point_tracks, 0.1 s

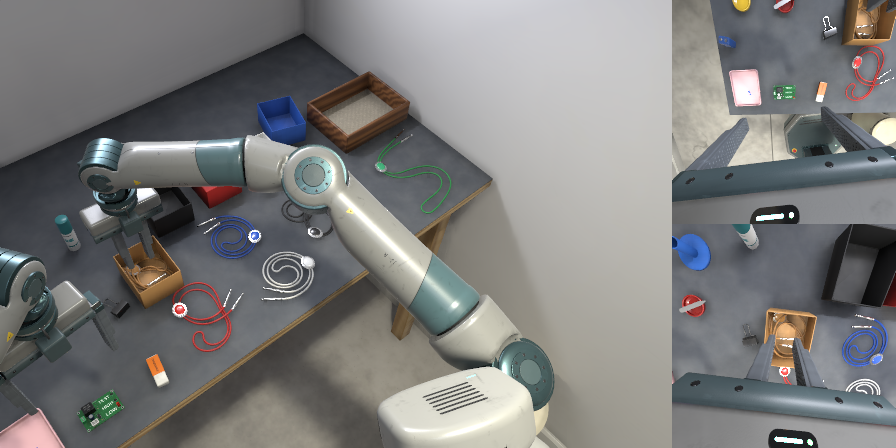R -387 63 1147, -6 61 79, 79 -46 41, 31. L -399 223 880, -6 61 79, 66 -57 49, 128. Camera 1056, 6 -61 -79
0: (124.0, 217.6, 1.051)
1: (125.6, 261.4, 1.136)
2: (149.5, 248.9, 1.157)
10: (43.2, 334.6, 0.785)
11: (111.7, 338.7, 0.916)
12: (24.5, 406.7, 0.843)

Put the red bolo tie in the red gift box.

0: (136.0, 217.0, 1.028)
1: (134.4, 260.7, 1.114)
2: (163.5, 249.9, 1.133)
10: (43.7, 334.3, 0.785)
11: (111.9, 338.4, 0.916)
12: (24.7, 406.4, 0.844)
